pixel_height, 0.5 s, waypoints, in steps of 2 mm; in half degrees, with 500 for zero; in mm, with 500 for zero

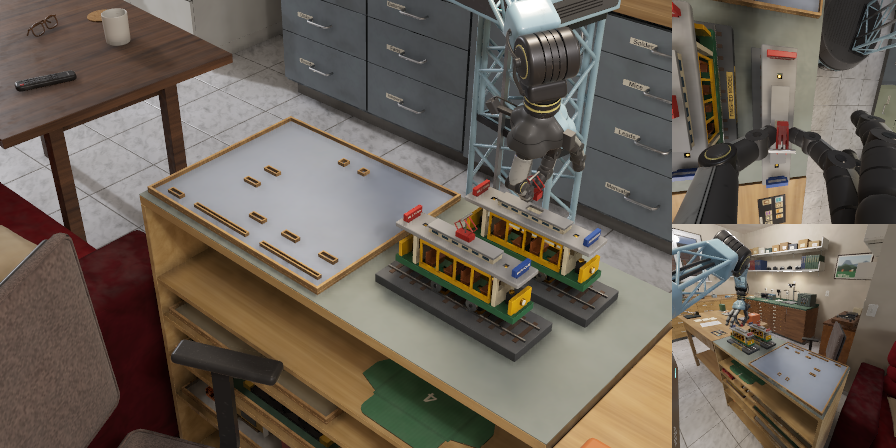R 331 894 1394, 6 98 20, 69 -19 70, 10, tips 0 -20 175, 30 96 176, 0 13 178, -30 96 176. Camera 1957, -1 57 82, 100 2 0

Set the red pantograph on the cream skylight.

R536191525499500500490t500514494i500500500m500479490r500500500
